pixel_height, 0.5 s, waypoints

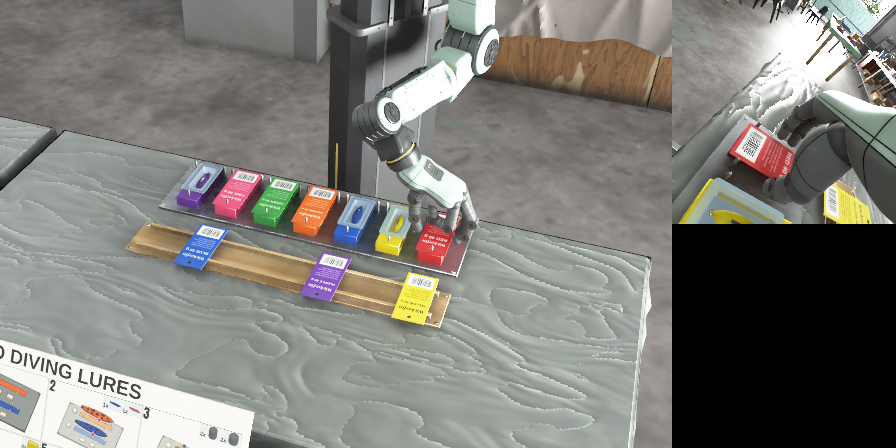R 220 1066 1340, 3 100 -1, 95 -3 -32, 61, tips 19 16 149, 31 95 150, 8 96 150, -14 49 76. Base. Camera 1113, 1 62 78, 100 -2 0

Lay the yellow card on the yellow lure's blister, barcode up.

R439212083500500500501t500500500i500500500m500500500r500499503 B500500500
